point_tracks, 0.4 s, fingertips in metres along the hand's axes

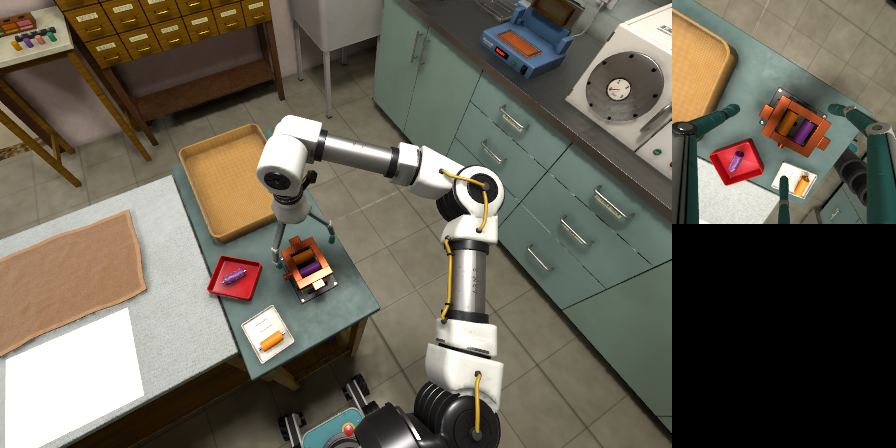R -94 40 834, 0 50 87, 48 76 -44, 150, tips 0 -81 199, 70 41 200, -70 41 200. Camera 894, 0 -50 -87
0: (292.4, 214.3, 0.730)
1: (284.1, 213.8, 0.871)
2: (313.0, 266.0, 0.797)
3 thumb: (0.000, -0.081, 0.199)
4 index: (0.070, 0.041, 0.200)
5 middle: (-0.070, 0.041, 0.200)

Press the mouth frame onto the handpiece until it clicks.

done
